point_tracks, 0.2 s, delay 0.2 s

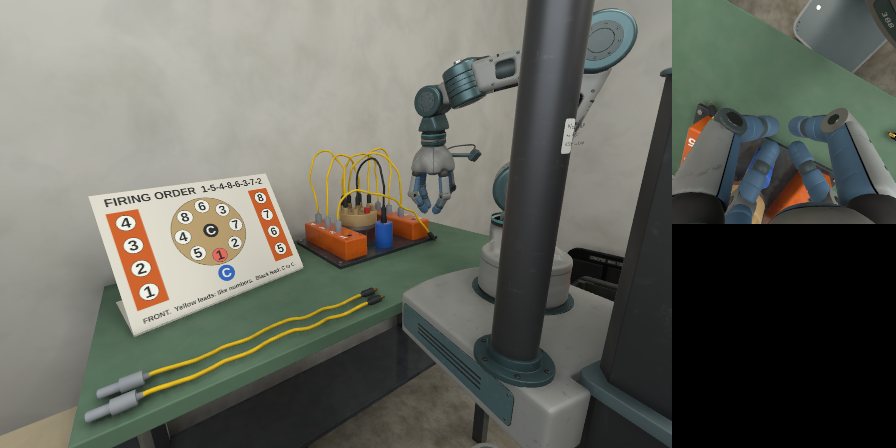R 256 -49 805, 10 92 38, -96 19 -21, 22, tips 0 -21 158, 20 0 157, 0 21 158, -21 0 158. Base. Camera 355, -5 -96 -27
0: (431.8, 159.8, 0.758)
1: (437.7, 203.1, 0.809)
2: (423.6, 206.0, 0.800)
3: (0.000, -0.021, 0.158)
4: (0.020, 0.000, 0.157)
5: (0.000, 0.021, 0.158)
6: (-0.021, 0.000, 0.158)
base: (0.000, 0.000, 0.000)

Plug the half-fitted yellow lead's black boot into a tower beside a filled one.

0: (428.7, 168.6, 0.821)
1: (432.0, 199.7, 0.907)
2: (421.0, 205.6, 0.895)
